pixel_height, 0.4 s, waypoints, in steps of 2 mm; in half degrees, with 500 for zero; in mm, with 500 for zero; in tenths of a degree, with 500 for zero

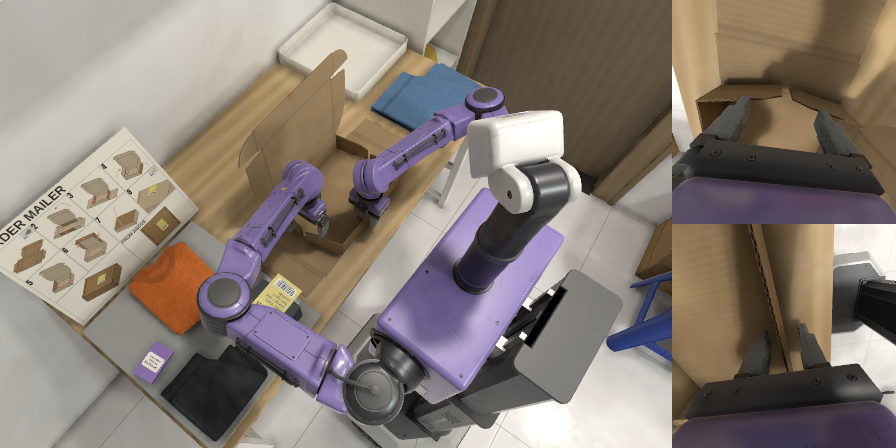R 73 1062 564, 0 100 0, 80 0 -59, 40. L -88 1030 534, -1 100 0, -81 -1 58, 91. Base. Camera 1867, -1 89 46, 100 1 0

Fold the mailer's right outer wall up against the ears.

R368204427499506500500 L306223412500500498503 B500500500
